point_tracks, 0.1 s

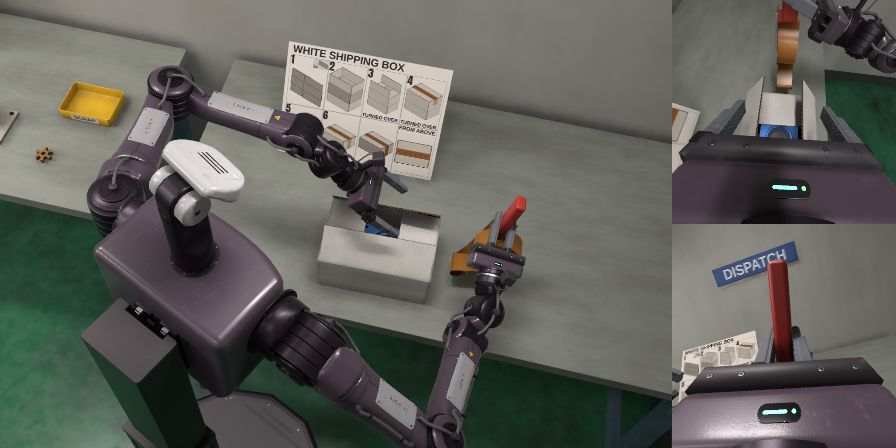R 367 -10 1655, 27 -93 23, 95 29 7, 22. L 135 -31 1691, 73 50 47, -21 82 -54, 110. Base. Camera 1639, 3 -55 -84
0: (492.2, 271.1, 1.627)
1: (495.5, 215.6, 1.653)
2: (513.6, 221.3, 1.656)
10: (357.4, 180.8, 1.634)
11: (391.4, 233.3, 1.656)
12: (400.9, 185.9, 1.726)
base: (0.000, 0.000, 0.000)

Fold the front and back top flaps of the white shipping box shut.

0: (491.8, 271.6, 1.630)
1: (499.4, 217.7, 1.658)
2: (508.1, 220.3, 1.659)
10: (357.3, 180.8, 1.634)
11: (391.3, 233.3, 1.656)
12: (400.9, 185.8, 1.726)
